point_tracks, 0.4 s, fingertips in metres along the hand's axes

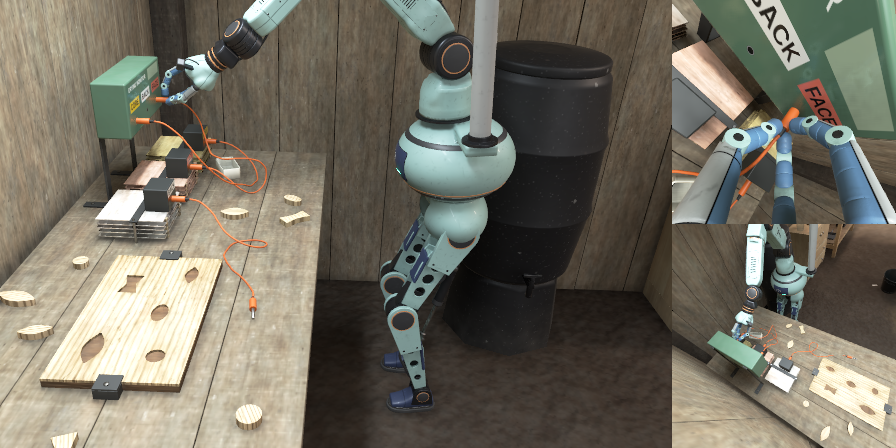R -425 -327 1616, -79 49 37, -19 -77 61, 8, tips 0 -11 149, 14 8 147, -9 5 149. Base. Camera 1529, 3 -88 -47
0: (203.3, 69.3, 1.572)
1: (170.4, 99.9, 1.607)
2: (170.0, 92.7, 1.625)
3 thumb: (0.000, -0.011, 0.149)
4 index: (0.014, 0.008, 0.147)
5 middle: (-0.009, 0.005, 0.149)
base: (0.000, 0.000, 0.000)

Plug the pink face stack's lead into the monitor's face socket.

0: (203.1, 69.4, 1.572)
1: (170.1, 99.2, 1.610)
2: (169.8, 93.3, 1.624)
3 thumb: (0.000, -0.013, 0.147)
4 index: (0.012, 0.007, 0.147)
5 middle: (-0.012, 0.007, 0.146)
